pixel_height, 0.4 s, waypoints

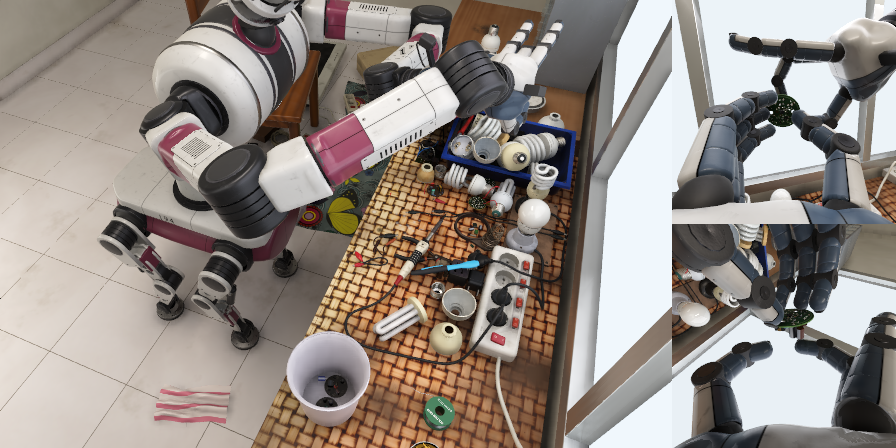R 310 479 683, 62 50 61, 14 -83 54, 23, tips 0 -21 129, 23 98 133, 0 19 131, -23 99 132. L 271 487 712, 76 -37 -53, -53 12 -84, 25, tips 0 18 144, 23 -16 145, 0 -24 147, -23 -16 145. Camera 844, 0 76 64, 100 0 0

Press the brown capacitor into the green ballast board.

R526093361499501501501t500500500i500504496m500500500r500504496 L498084357500500500486t500496499i500500500m500507498r500500500
